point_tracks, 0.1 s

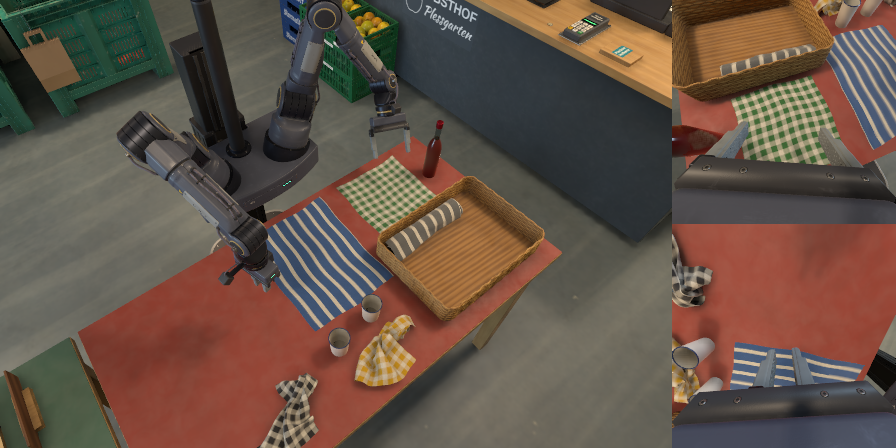R -196 160 1182, 1 59 81, -80 -49 36, 22. L 186 -241 1476, 16 93 32, -97 21 -11, 100. Base. Camera 1216, -1 -59 -80
0: (254.5, 259.5, 1.085)
1: (267.3, 287.3, 1.174)
2: (255.6, 278.8, 1.189)
10: (386.1, 114.2, 1.438)
11: (373.3, 154.2, 1.469)
12: (408.0, 147.3, 1.483)
base: (0.000, 0.000, 0.000)

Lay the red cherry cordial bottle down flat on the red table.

0: (254.5, 259.6, 1.085)
1: (267.4, 287.4, 1.174)
2: (255.7, 278.9, 1.189)
10: (385.5, 112.1, 1.465)
11: (377.0, 152.4, 1.483)
12: (409.9, 142.9, 1.503)
